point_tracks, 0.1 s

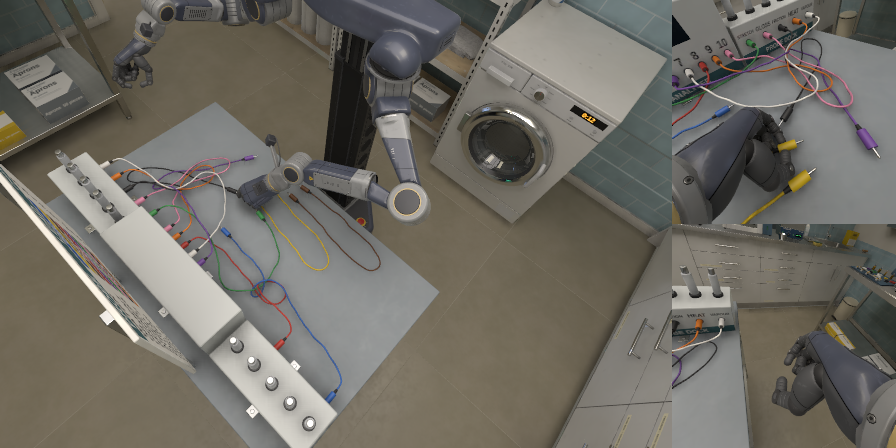R -585 -398 1118, 0 79 61, -97 14 -18, 10, tips 17 29 106, 17 65 108, 7 43 74, -10 40 66, -21 39 60. L -249 -97 1147, -21 6 98, 89 -41 22, 2, tips 18 -34 106, 19 -58 107, 7 -44 73, -10 -40 65, -21 -40 58. Base. Camera 982, 10 -47 -88
0: (122.6, 44.0, 1.045)
1: (141.8, 87.6, 1.121)
2: (131.1, 88.4, 1.116)
3: (0.017, 0.029, 0.106)
4: (0.017, 0.065, 0.108)
5: (0.007, 0.043, 0.074)
6: (-0.010, 0.040, 0.066)
7: (-0.021, 0.039, 0.060)
10: (252.6, 184.6, 1.030)
11: (256.0, 189.5, 1.149)
12: (249.3, 192.3, 1.144)
13: (0.018, -0.034, 0.106)
14: (0.019, -0.058, 0.107)
15: (0.007, -0.044, 0.073)
16: (-0.010, -0.040, 0.065)
17: (-0.021, -0.040, 0.058)
base: (0.000, 0.000, 0.000)

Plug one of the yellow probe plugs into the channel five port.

0: (122.6, 44.0, 1.045)
1: (141.9, 87.6, 1.121)
2: (131.1, 88.3, 1.115)
3: (0.017, 0.029, 0.107)
4: (0.017, 0.064, 0.108)
5: (0.006, 0.043, 0.073)
10: (252.7, 184.7, 1.030)
11: (255.9, 189.6, 1.149)
12: (249.5, 192.2, 1.145)
13: (0.019, -0.040, 0.103)
14: (0.020, -0.052, 0.104)
15: (0.007, -0.044, 0.070)
16: (-0.010, -0.040, 0.062)
17: (-0.020, -0.040, 0.055)
